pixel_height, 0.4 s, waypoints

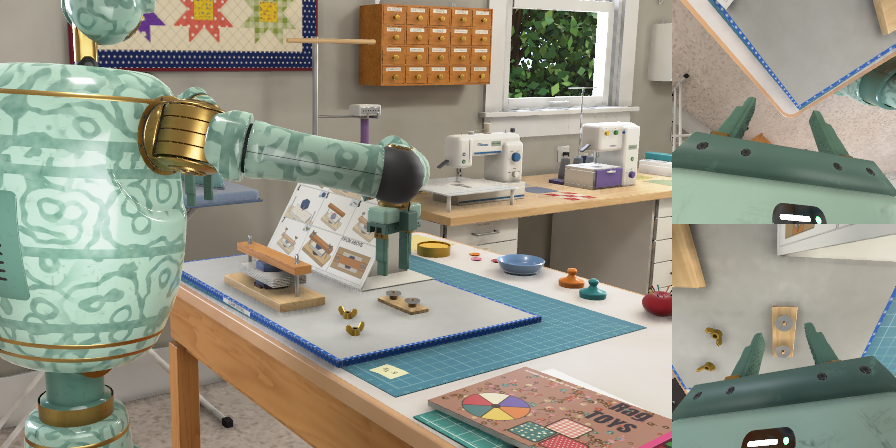R 114 396 1571, 0 100 1, 67 -1 74, 56. L -314 319 1903, 0 100 1, -31 1 -95, 76. Base. Camera 484, 0 20 98, 100 -1 0

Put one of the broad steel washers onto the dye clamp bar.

R393273072500499500494 L199197165 B500500500
